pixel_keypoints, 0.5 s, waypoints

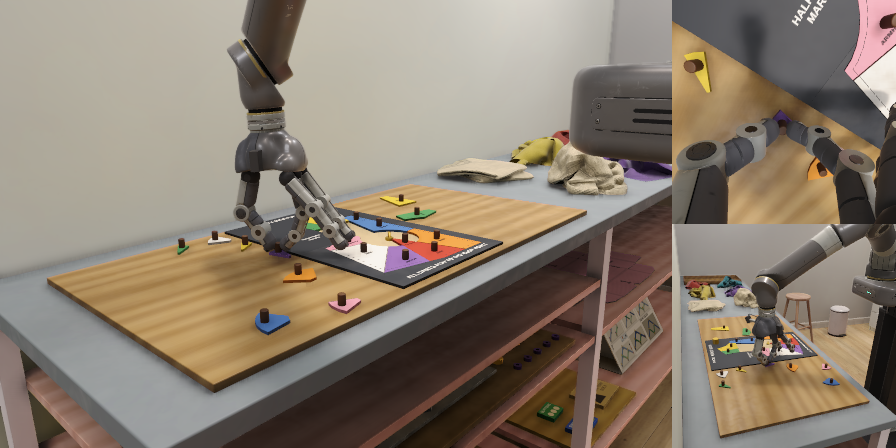R -94 23 934, 7 96 25, 96 0 -27, 6, tips 0 -17 175, 30 109 170, 0 12 178, -30 113 167. Base. Camera 315, -3 -96 -26

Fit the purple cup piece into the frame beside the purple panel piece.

R447374495448484493460482500t500509497i500495503m500486494r500487508 B500500500
